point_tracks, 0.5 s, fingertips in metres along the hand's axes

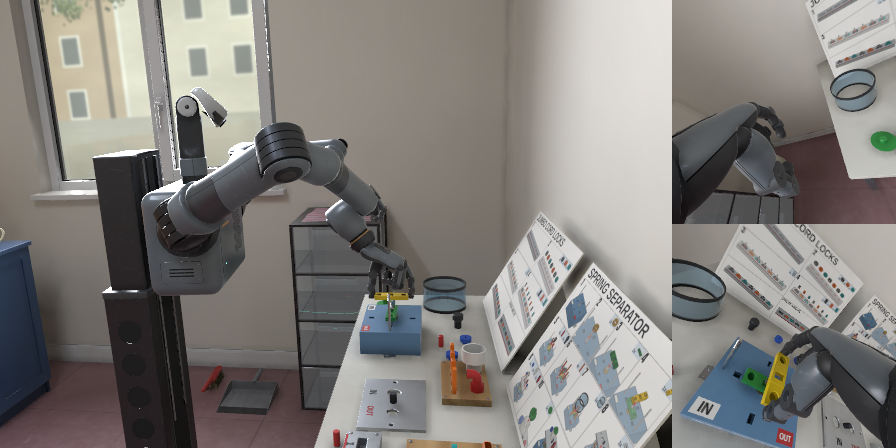R 135 168 1311, 6 97 22, 96 0 -28, 52, tips 16 -1 123, 28 91 125, 6 44 64, -13 42 57. L 94 -4 1662, 6 97 22, -97 11 -21, 23, tips 18 -19 108, 26 -73 109, 6 -44 75, -13 -40 66. Base. Camera 573, -5 -98 -22
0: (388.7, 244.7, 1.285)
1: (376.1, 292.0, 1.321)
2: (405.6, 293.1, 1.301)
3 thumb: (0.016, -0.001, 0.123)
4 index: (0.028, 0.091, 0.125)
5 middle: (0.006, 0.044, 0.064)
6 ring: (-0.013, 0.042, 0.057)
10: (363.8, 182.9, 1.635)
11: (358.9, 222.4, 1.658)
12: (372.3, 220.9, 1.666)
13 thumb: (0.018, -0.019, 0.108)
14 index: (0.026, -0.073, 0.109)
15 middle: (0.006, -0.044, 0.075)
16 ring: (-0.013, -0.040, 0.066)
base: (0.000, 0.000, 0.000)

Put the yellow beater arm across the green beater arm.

0: (388.6, 245.7, 1.285)
1: (379.0, 293.0, 1.319)
2: (402.6, 293.9, 1.303)
3 thumb: (0.017, 0.011, 0.124)
4 index: (0.027, 0.081, 0.125)
5 middle: (0.006, 0.044, 0.065)
6 ring: (-0.013, 0.042, 0.058)
10: (363.7, 182.9, 1.636)
11: (358.8, 222.3, 1.658)
12: (372.2, 220.9, 1.667)
13 thumb: (0.017, -0.019, 0.108)
14 index: (0.027, -0.074, 0.109)
15 middle: (0.006, -0.044, 0.074)
